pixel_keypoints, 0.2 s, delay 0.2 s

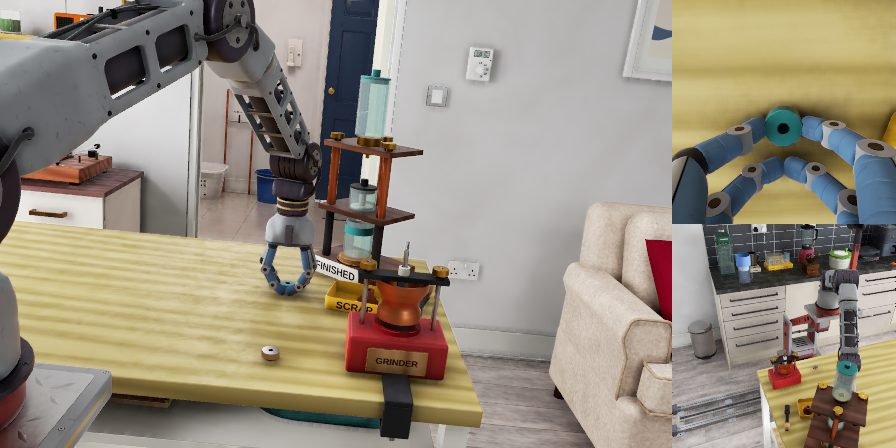R -96 122 1190, -9 96 27, 100 9 0, 24, tips 19 -20 146, 18 20 146, -18 6 142, -18 -7 142. Base. Camera 454, 10 -96 -26

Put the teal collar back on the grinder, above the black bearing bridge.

R454495497443582498458584498t500513495i500483494m500496498r500504498 B500500500
